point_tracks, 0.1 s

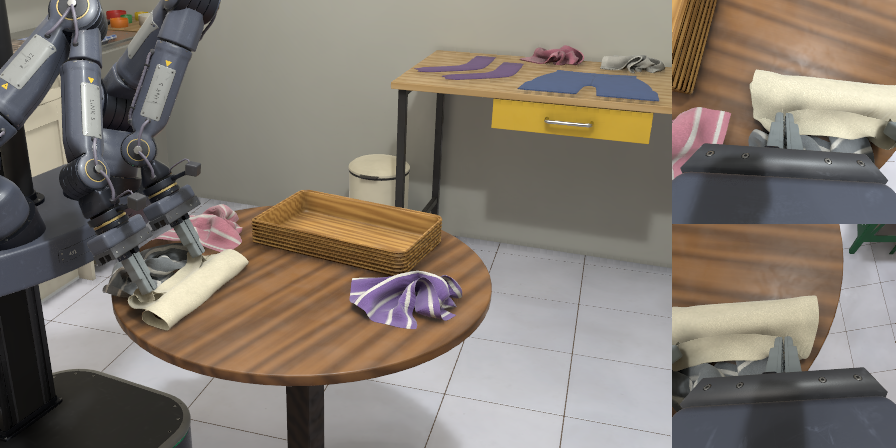R -342 112 1495, 45 88 16, -39 36 -85, 2. L -276 51 1635, 46 87 16, -39 36 -84, 2. Camera 731, 0 -92 -39
0: (112.7, 226.9, 1.476)
1: (149.2, 282.5, 1.504)
2: (142.1, 287.6, 1.485)
10: (165.2, 195.5, 1.616)
11: (192.2, 251.0, 1.625)
12: (198.2, 246.7, 1.644)

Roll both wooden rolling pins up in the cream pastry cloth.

0: (111.1, 227.2, 1.475)
1: (151.2, 280.5, 1.511)
2: (137.5, 290.2, 1.475)
10: (166.0, 194.9, 1.618)
11: (190.2, 252.3, 1.619)
12: (201.6, 244.1, 1.654)
